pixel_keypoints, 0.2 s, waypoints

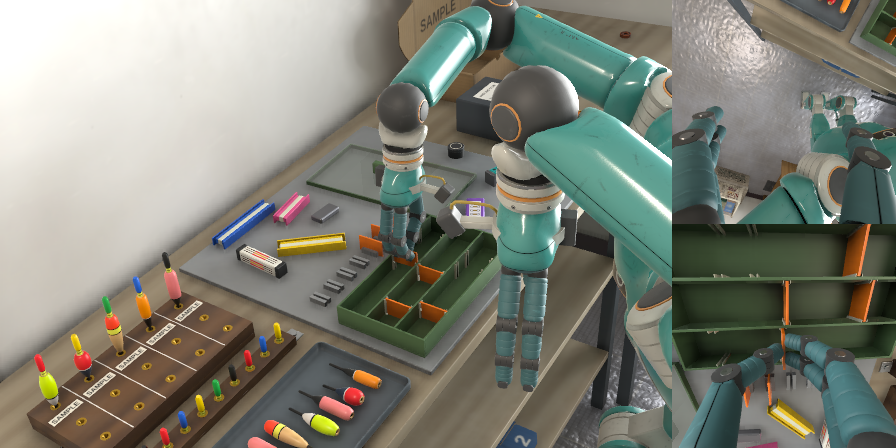R 108 38 1322, 6 87 49, -56 44 -70, 0, tips 0 -8 145, 12 7 146, -12 6 146. L 187 96 837, 9 82 56, 28 -56 78, 126, tips 0 75 145, 12 -74 147, -12 -74 147. Base. Camera 1626, -9 -82 -56

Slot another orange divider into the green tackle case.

R568438501572534503564545501t500514493i500489495m500489495 L690495500 B500500500
